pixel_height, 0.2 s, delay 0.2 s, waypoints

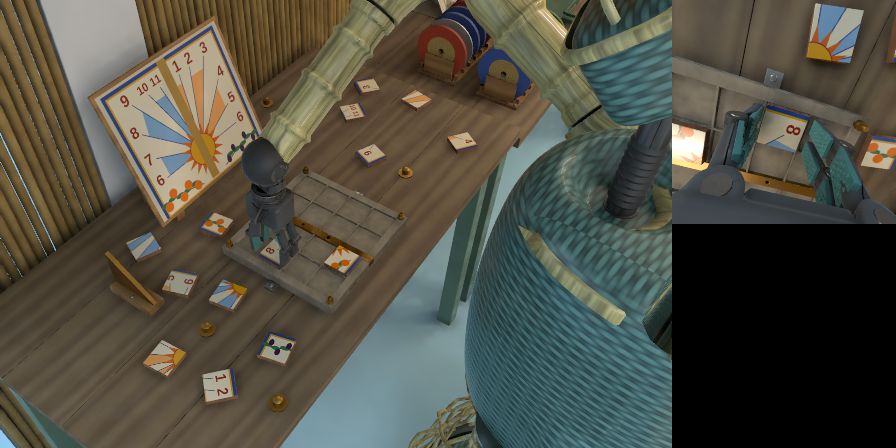R -123 1039 884, 0 100 0, -83 0 56, 61. Base. Camera 1095, 0 74 67, 100 0 0

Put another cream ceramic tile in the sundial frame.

R242246075502473501503 B500500500
